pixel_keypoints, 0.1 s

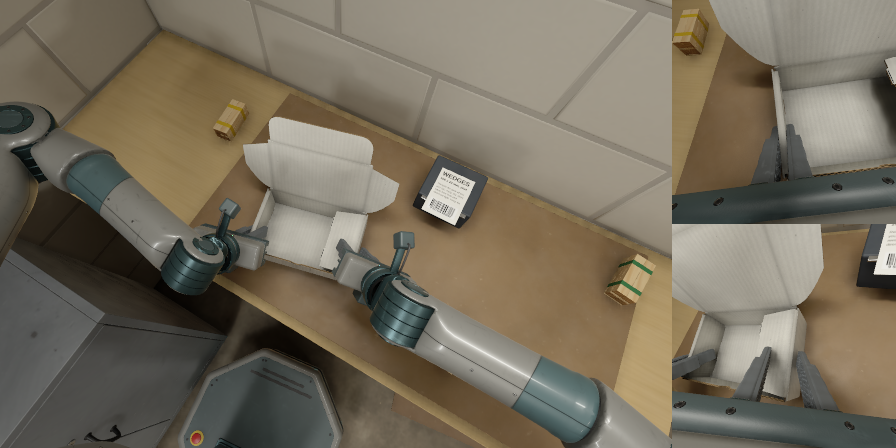R 34 54 704, -21 -25 94, 88 38 30, 40. L -171 16 767, 16 -17 97, 96 26 -11, 9. Base. Camera 764, -1 -36 -93

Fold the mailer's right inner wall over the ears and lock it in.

R517570522501534533525546515 L399529504427512504418508503 B500500500
